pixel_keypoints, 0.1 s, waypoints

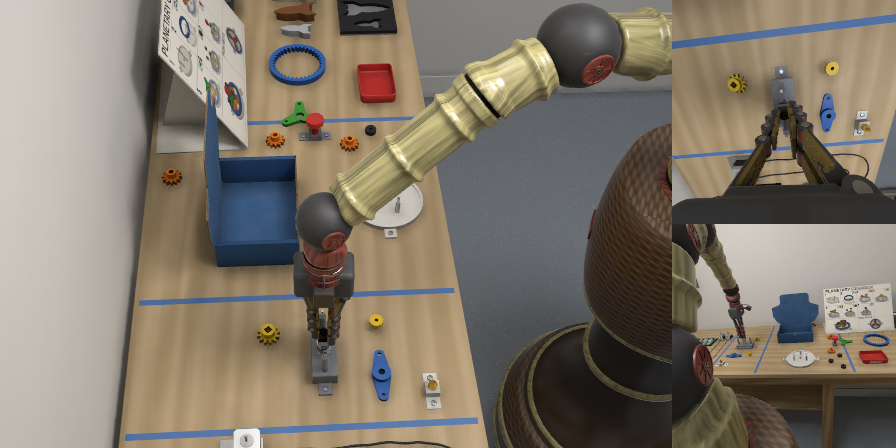R -21 173 1433, -2 64 77, 100 1 1, 13. Camera 2105, 2 -64 -77

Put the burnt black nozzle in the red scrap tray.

R486589498481655497492650499
